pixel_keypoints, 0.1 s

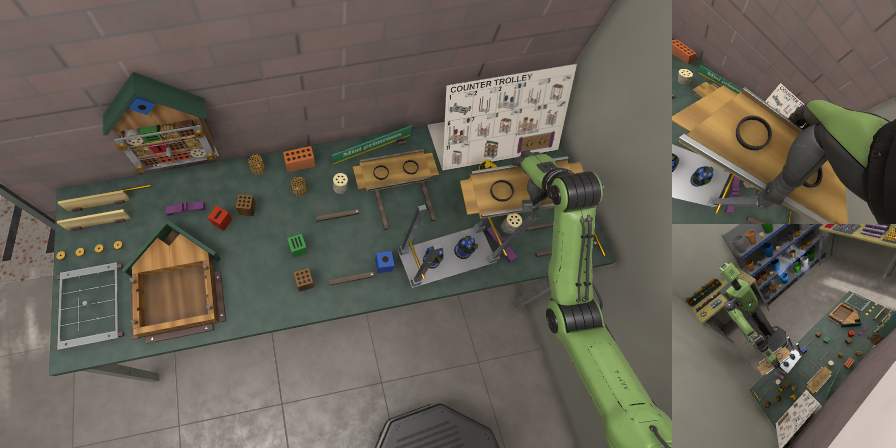R 444 -86 1065, 13 35 93, -14 -92 37, 96, tips 18 -15 121, 21 111 120, 4 110 124, -13 110 120. Base. Camera 1381, -1 -38 -92

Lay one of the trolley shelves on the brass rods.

R702409497695478497681413497t497531503i500476506m500480502r501492502
